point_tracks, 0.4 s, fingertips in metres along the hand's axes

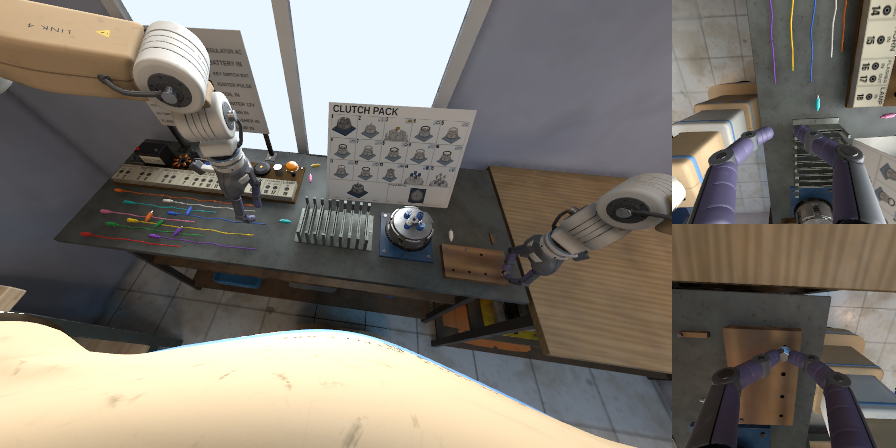R 464 129 603, 0 53 85, -13 84 -53, 6, tips 0 -12 145, 0 11 146. L -196 -34 537, 0 54 84, 14 -84 53, 23, tips 0 20 146, 0 -20 147. Base. Head 8 57. Camera 1426, 0 -54 -84
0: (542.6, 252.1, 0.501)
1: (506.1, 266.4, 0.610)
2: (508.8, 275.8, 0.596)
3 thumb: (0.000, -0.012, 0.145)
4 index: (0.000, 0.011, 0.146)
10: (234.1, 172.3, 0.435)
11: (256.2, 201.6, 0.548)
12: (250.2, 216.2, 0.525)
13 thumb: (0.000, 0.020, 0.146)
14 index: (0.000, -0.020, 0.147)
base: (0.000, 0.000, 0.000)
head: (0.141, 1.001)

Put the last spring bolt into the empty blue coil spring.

0: (534.3, 235.8, 0.484)
1: (497.2, 254.7, 0.590)
2: (501.8, 261.7, 0.580)
3 thumb: (0.000, -0.001, 0.140)
4 index: (0.000, -0.007, 0.138)
10: (234.1, 172.3, 0.435)
11: (256.3, 201.6, 0.548)
12: (250.3, 216.2, 0.525)
